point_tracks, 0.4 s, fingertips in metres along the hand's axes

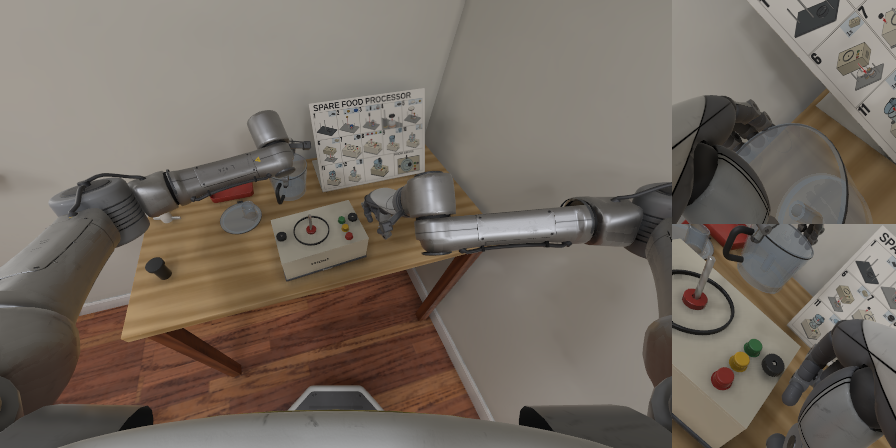R 102 6 671, 0 62 79, -48 -69 54, 15, tips 16 29 122, 18 73 124, 7 47 80, -11 44 71. L -147 -172 816, -1 61 79, 6 79 -61, 104, tips 8 15 129, 25 -126 125, 6 -126 127, -11 -125 124. Base. Head 0 52. Camera 686, 0 -62 -79
0: (380.5, 192.8, 0.577)
1: (377.9, 230.1, 0.662)
2: (370.5, 220.9, 0.681)
3 thumb: (0.016, 0.029, 0.122)
4 index: (0.018, 0.073, 0.124)
5 middle: (0.007, 0.047, 0.080)
6 ring: (-0.011, 0.044, 0.071)
10: (282.8, 135.4, 0.721)
11: (287.5, 182.3, 0.778)
12: (289.6, 156.4, 0.854)
13 thumb: (0.008, 0.015, 0.129)
14 index: (0.025, -0.126, 0.125)
15 middle: (0.006, -0.126, 0.127)
16 ring: (-0.011, -0.125, 0.124)
base: (0.000, 0.000, 0.000)
head: (0.001, 0.901)

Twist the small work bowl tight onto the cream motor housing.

0: (380.5, 193.0, 0.577)
1: (377.9, 230.2, 0.662)
2: (370.5, 221.0, 0.680)
10: (283.3, 132.2, 0.682)
11: (282.1, 181.5, 0.739)
12: (296.1, 155.5, 0.813)
13 thumb: (0.005, 0.003, 0.131)
14 index: (0.025, -0.122, 0.127)
15 middle: (0.006, -0.119, 0.129)
16 ring: (-0.011, -0.122, 0.125)
